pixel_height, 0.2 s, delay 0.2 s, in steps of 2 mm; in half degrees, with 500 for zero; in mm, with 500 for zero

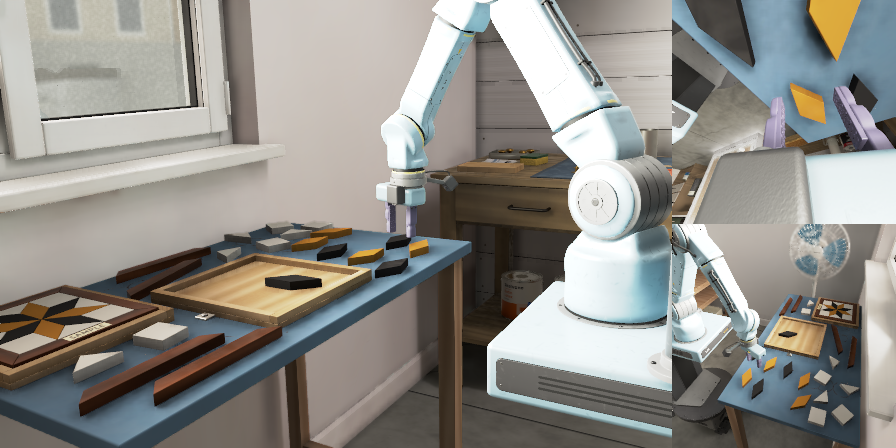R 130 306 1295, 0 100 0, -57 0 82, 49. Camera 1146, -1 22 98, 100 4 0

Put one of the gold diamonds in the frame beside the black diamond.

R425232412500489500500
